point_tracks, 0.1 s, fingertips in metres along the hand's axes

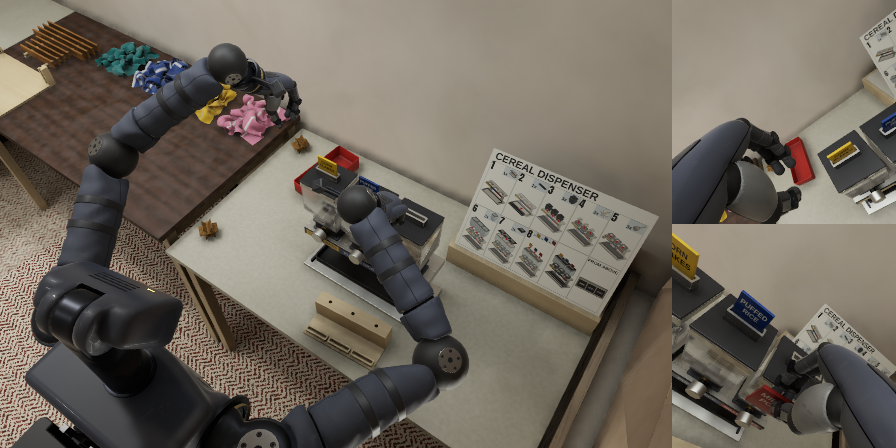R 97 8 1170, 6 61 79, 58 -66 47, 0, tips 15 41 124, 24 56 125, 7 56 125, -10 42 56, -22 42 51. L -113 -233 1161, 6 62 78, -60 65 -47, 20, tips 15 -29 124, 24 -64 125, 6 -65 125, -10 -41 66, -21 -39 60. Base. Camera 1337, -5 -62 -78
0: (379.2, 191.2, 1.075)
1: (376.2, 229.8, 1.165)
2: (381.0, 223.8, 1.174)
3 thumb: (0.015, 0.041, 0.124)
4 index: (0.024, 0.056, 0.125)
5 middle: (0.007, 0.056, 0.125)
6 ring: (-0.010, 0.042, 0.056)
7 little: (-0.022, 0.042, 0.051)
10: (275.9, 71.2, 1.067)
11: (278.0, 122.4, 1.151)
12: (289.7, 112.4, 1.170)
13 thumb: (0.015, -0.029, 0.124)
14 index: (0.024, -0.064, 0.125)
15 middle: (0.006, -0.065, 0.125)
16 ring: (-0.010, -0.041, 0.066)
17 little: (-0.021, -0.039, 0.060)
base: (0.000, 0.000, 0.000)

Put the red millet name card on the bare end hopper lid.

0: (394.8, 171.7, 1.054)
1: (390.6, 212.3, 1.145)
2: (395.5, 206.3, 1.154)
3 thumb: (0.017, 0.057, 0.118)
4 index: (0.022, 0.048, 0.122)
5 middle: (0.006, 0.050, 0.121)
6 ring: (-0.010, 0.042, 0.057)
7 little: (-0.021, 0.042, 0.051)
16 ring: (-0.010, -0.041, 0.065)
